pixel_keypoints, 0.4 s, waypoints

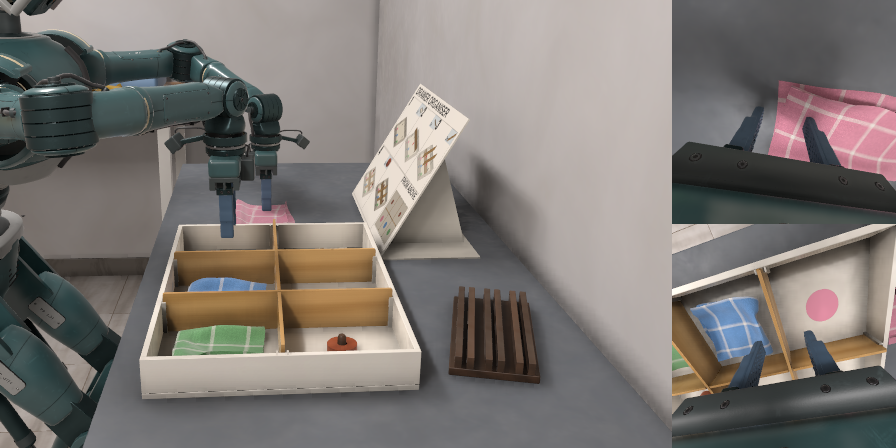R -177 0 1268, -1 95 32, -6 -32 94, 52. L -156 -50 1726, -1 96 29, 11 29 -95, 53. Base. Camera 1321, 2 -95 -32

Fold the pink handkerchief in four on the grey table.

R390392500391509500394488500 L429391496430473507430467485 B500500500
